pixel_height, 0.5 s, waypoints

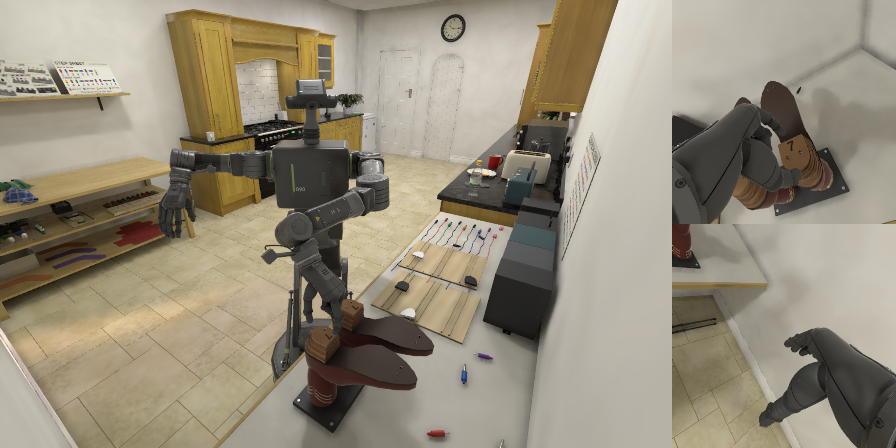R -503 453 916, 0 100 0, -3 0 -100, 96, tips 15 -12 123, 21 106 124, 4 106 125, -13 107 122, -28 104 102. L -32 511 531, -8 98 -16, -86 1 51, 37, tips 14 -12 124, 15 -82 126, 6 -45 63, -10 -43 56, -22 -42 51. Base. Camera 778, 0 44 90, 100 0 0

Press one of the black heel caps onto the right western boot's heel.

R184225326500500500500 L345291289498566489505t500504500i500496500m500501510r500502508l500502508 B500500500
